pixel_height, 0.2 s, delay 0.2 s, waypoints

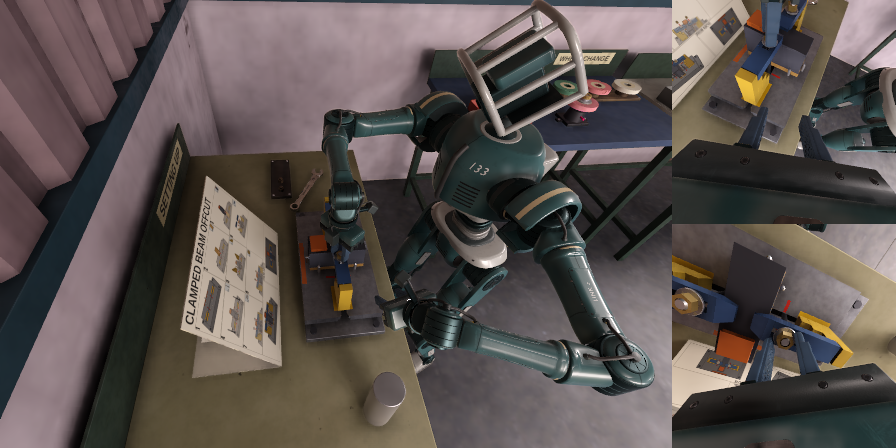R 48 731 543, 1 100 -1, 69 -1 -72, 29. L 164 711 401, -27 69 67, 93 0 37, 44. Base. Camera 896, 4 75 66, 100 -5 0

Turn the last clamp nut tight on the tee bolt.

R339251165500505500471 L388296185 B500500500
